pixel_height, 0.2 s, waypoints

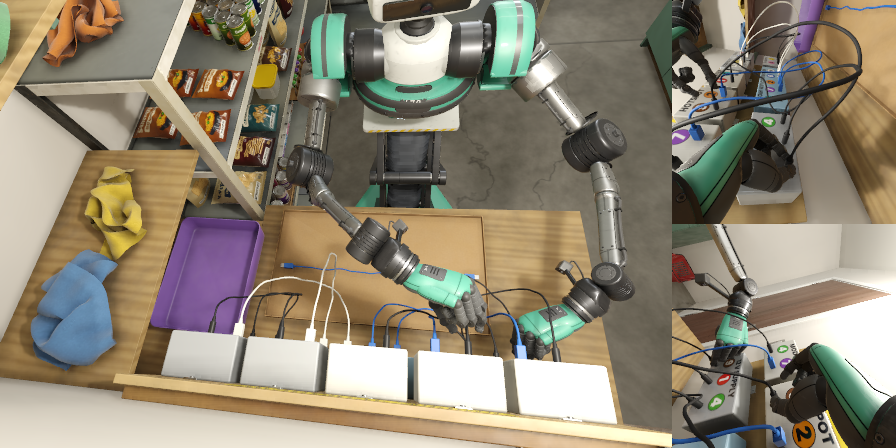R 132 650 92, 30 65 -70, 88 -46 -5, 16, tips 15 25 125, 15 69 125, 7 43 74, -10 40 66, -22 39 60. L 278 824 52, -18 70 -69, 97 22 -3, 0, tips 17 -36 124, 17 -56 125, 7 -45 63, -10 -43 56, -22 -42 51. Base. Camera 1034, -13 90 41, 99 14 0

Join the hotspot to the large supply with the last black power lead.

R463328381500500500501t500500500i500500500m500500499r500500500l501500499 L525365208499499500500t504461478i507537476m500500500r500500500l500500500 B500500500
